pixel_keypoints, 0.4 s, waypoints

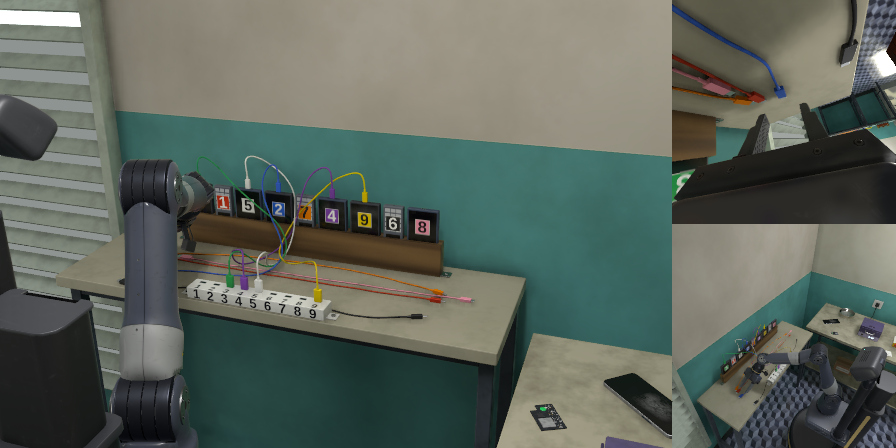R -425 45 1827, -55 51 66, -60 31 -74, 46. Base. Camera 1639, -2 -92 -38

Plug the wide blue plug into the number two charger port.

R332510516319544511305553521
